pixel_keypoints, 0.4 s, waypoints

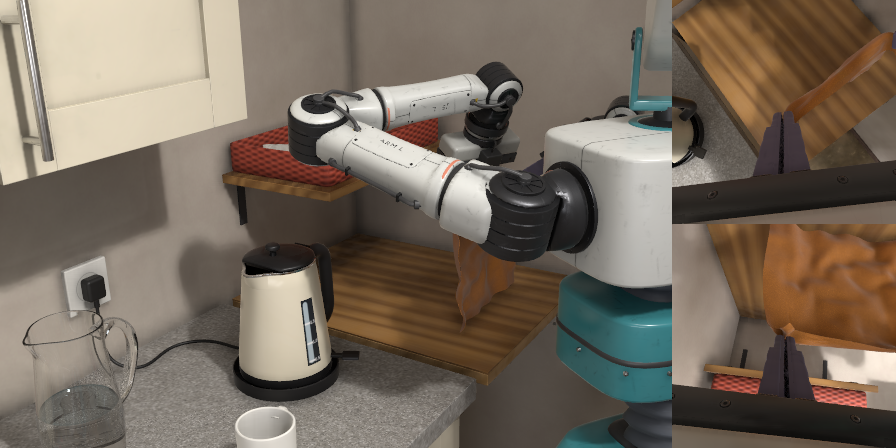R 335 -72 1507, -64 44 63, -56 29 -78, 2. L 215 -19 1364, -13 75 65, 91 -18 39, 2. Base. Camera 672, -4 -94 -33

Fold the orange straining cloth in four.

R698410523655459521650464517 L624422523613500522601503520 B500500500
